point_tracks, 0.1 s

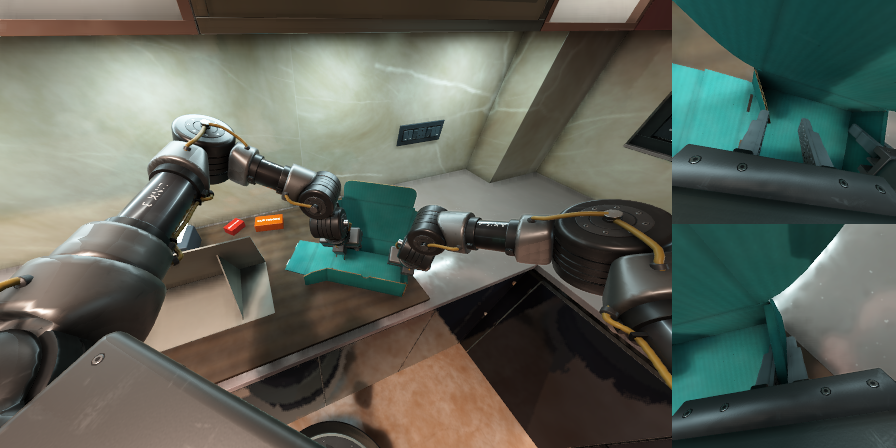R 218 129 720, 13 32 94, 97 16 -19, 9. L 41 71 707, 28 35 89, 95 2 -30, 40. Base. Head 22 42. Camera 614, 0 -75 -67
0: (409.4, 256.2, 0.608)
1: (398.1, 262.1, 0.723)
2: (407.3, 263.9, 0.718)
10: (338.0, 233.8, 0.600)
11: (357.5, 246.1, 0.698)
12: (339.0, 245.2, 0.716)
base: (0.000, 0.000, 0.000)
head: (0.384, 0.732)

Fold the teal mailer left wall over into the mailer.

0: (409.5, 260.2, 0.616)
1: (400.1, 264.0, 0.732)
2: (406.5, 265.2, 0.728)
10: (326.5, 230.1, 0.571)
11: (345.8, 249.2, 0.665)
12: (326.5, 247.5, 0.681)
